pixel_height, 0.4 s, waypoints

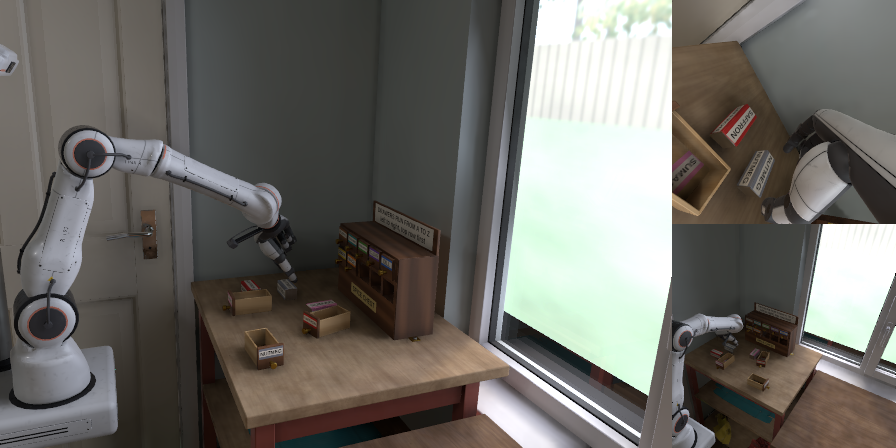R -128 522 1497, 46 87 20, -39 -1 92, 58, tips 21 12 176, 21 120 178, 9 63 97, -14 58 86, -31 58 77. Base. Camera 600, 1 25 97, 100 -3 0

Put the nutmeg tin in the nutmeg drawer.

R285269080500503502493t500507500i500495500m500499508r500499507l502497508
